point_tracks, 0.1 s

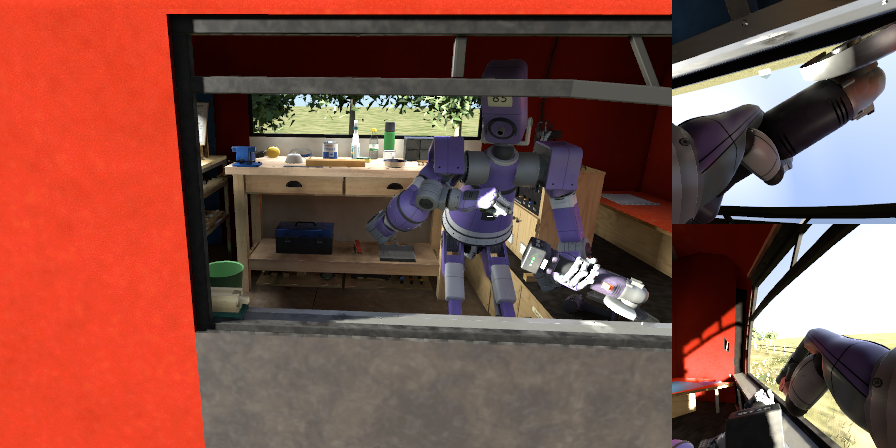R 478 -32 1198, 83 51 22, 44 -35 -83, 0, tips 21 44 80, 18 48 125, 6 43 74, -10 40 66. L 696 101 1169, 25 -71 -66, 40 -55 73, 0, tips 19 -41 117, 23 -68 122, 4 -30 96, -7 -30 95. Base. Camera 1293, 1 -96 -28
0: (474.5, 188.7, 1.172)
1: (504.6, 212.9, 1.206)
2: (510.1, 210.2, 1.190)
3: (0.021, 0.044, 0.080)
4: (0.018, 0.048, 0.125)
5: (0.006, 0.043, 0.074)
6: (-0.010, 0.040, 0.066)
10: (565.3, 287.1, 1.249)
11: (591.8, 258.0, 1.177)
12: (592.0, 262.6, 1.162)
13: (0.019, -0.041, 0.117)
14: (0.023, -0.068, 0.122)
15: (0.004, -0.030, 0.096)
16: (-0.007, -0.030, 0.095)
base: (0.000, 0.000, 0.000)

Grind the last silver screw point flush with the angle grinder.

0: (474.3, 188.4, 1.173)
1: (504.4, 212.6, 1.207)
2: (509.9, 209.9, 1.191)
4: (0.017, 0.048, 0.125)
10: (566.1, 288.4, 1.249)
11: (593.5, 259.9, 1.176)
12: (593.8, 264.5, 1.162)
13: (0.020, -0.063, 0.107)
14: (0.023, -0.063, 0.122)
15: (0.003, -0.026, 0.091)
16: (-0.006, -0.026, 0.091)
